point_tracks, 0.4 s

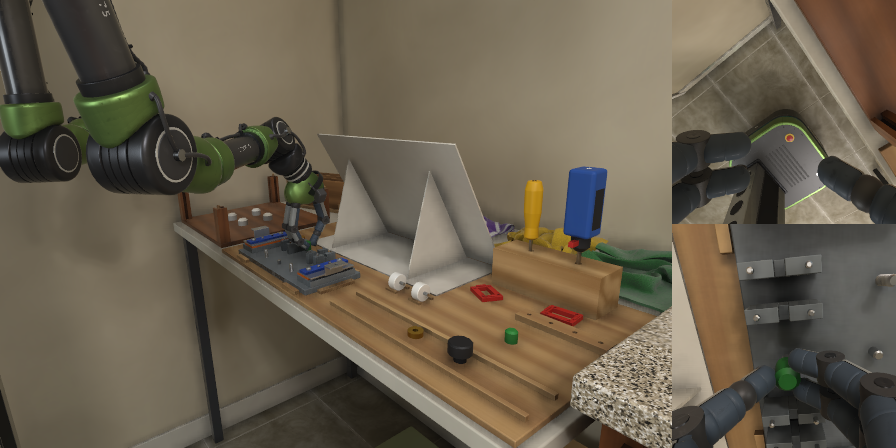R -62 36 998, 4 96 29, -82 20 -54, 9, tips 0 -14 146, 12 12 146, -12 13 147. L -441 -98 1164, 5 96 27, 99 -1 -12, 40, tips 0 29 129, 12 -28 131, -12 -28 131. Base. Camera 366, -5 -96 -28
0: (303.3, 185.7, 0.964)
1: (312.3, 237.8, 1.006)
2: (301.2, 240.6, 0.990)
3: (0.000, -0.014, 0.146)
4: (0.012, 0.012, 0.146)
5: (-0.012, 0.013, 0.147)
10: (156.1, 137.7, 1.132)
11: (174.3, 184.7, 1.161)
12: (152.2, 185.3, 1.168)
13: (0.000, 0.029, 0.129)
14: (0.012, -0.028, 0.131)
15: (-0.012, -0.028, 0.131)
base: (0.000, 0.000, 0.000)

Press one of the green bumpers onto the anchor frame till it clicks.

0: (304.5, 190.0, 0.965)
1: (311.6, 242.0, 1.006)
2: (303.9, 244.1, 0.995)
3: (0.000, -0.008, 0.144)
4: (0.012, 0.008, 0.145)
5: (-0.012, 0.008, 0.145)
10: (156.1, 137.7, 1.131)
11: (174.3, 184.7, 1.161)
12: (152.3, 185.3, 1.168)
15: (-0.012, -0.027, 0.131)
